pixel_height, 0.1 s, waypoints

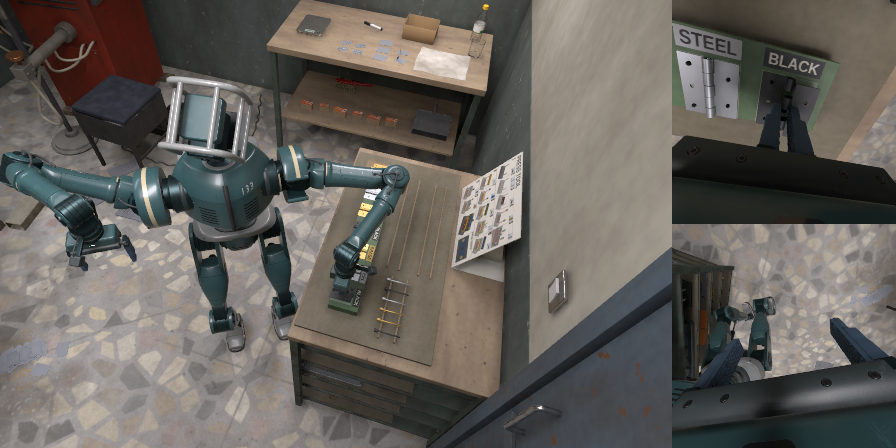R -550 967 595, 0 100 0, -96 0 -27, 110. L 87 1244 680, 0 100 0, -28 0 -96, 10. Base. Camera 1317, 4 79 61, 100 -5 0

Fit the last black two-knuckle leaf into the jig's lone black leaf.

L342289069500500500490 B500500500
